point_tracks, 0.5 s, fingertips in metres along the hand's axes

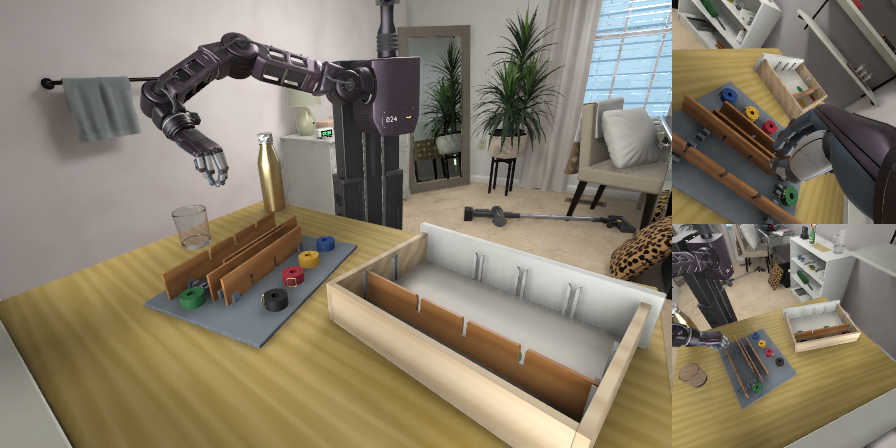R -265 -95 743, 11 92 37, 88 8 -46, 10, tips 13 29 103, 20 51 105, 5 52 105, -9 34 55, -18 32 50. Base. Camera 391, -7 -92 -39
0: (200.4, 123.6, 0.698)
1: (209.7, 179.7, 0.750)
2: (219.4, 180.0, 0.736)
3 thumb: (0.013, 0.029, 0.103)
4 index: (0.020, 0.051, 0.105)
5 middle: (0.005, 0.052, 0.105)
6 ring: (-0.009, 0.034, 0.055)
7 little: (-0.018, 0.032, 0.050)
base: (0.000, 0.000, 0.000)

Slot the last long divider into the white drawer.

0: (212.1, 176.1, 0.741)
1: (219.6, 225.8, 0.793)
2: (229.7, 227.0, 0.778)
3 thumb: (0.013, 0.027, 0.104)
4 index: (0.020, 0.052, 0.105)
6 ring: (-0.009, 0.034, 0.056)
7 little: (-0.018, 0.032, 0.049)
